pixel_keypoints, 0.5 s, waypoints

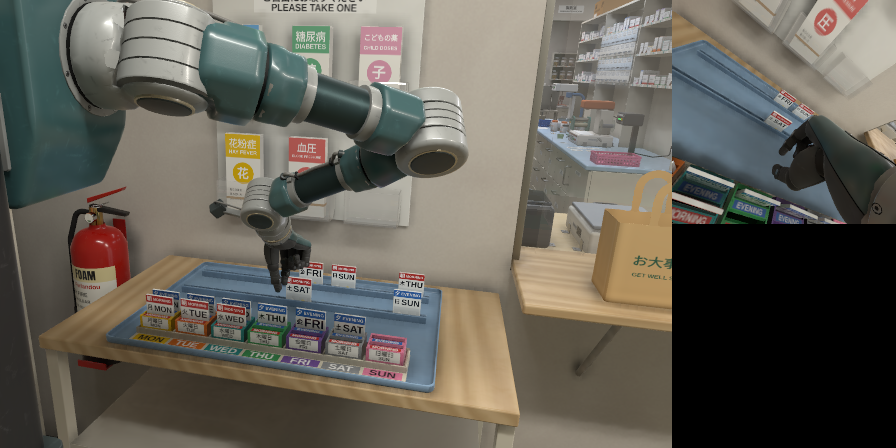R -110 116 1047, -3 94 33, 32 -31 90, 7, tips 15 31 125, 15 62 126, 6 45 71, -10 40 62, -21 39 56. Base. Camera 527, 3 -96 -28

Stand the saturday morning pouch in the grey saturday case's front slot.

R462485607458566599464558602t500499500i500500499m500500503r500500503l500499503 B500500500
